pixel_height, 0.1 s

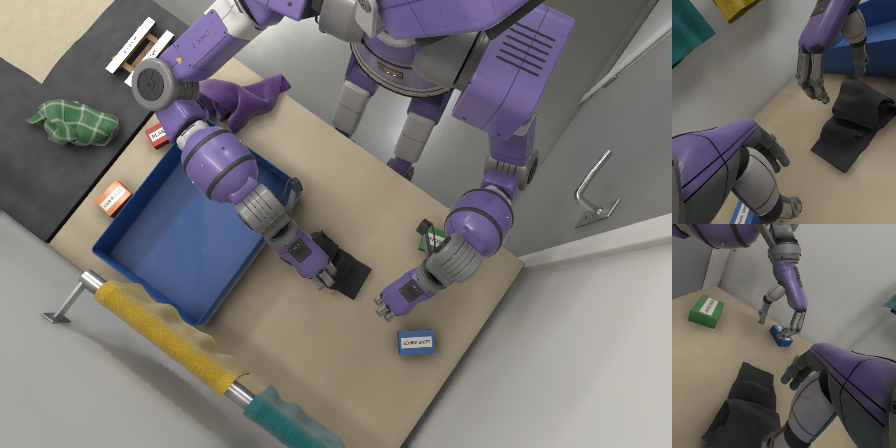R -43 1212 103, 6 100 -6, 68 -9 -72, 67, tips 15 5 125, 21 87 125, 4 87 125, -13 88 122. L 124 1218 37, 0 100 0, 78 0 62, 40, tips 15 -19 124, 21 -75 125, 4 -75 125, -12 -75 122. Base. Camera 1302, 0 99 15, 100 0 0

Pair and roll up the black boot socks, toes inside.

R311256084500502500480t500511500i500488500m500488500r500488500 L394291084500500500499t500500500i500499500m500500500 B500500500
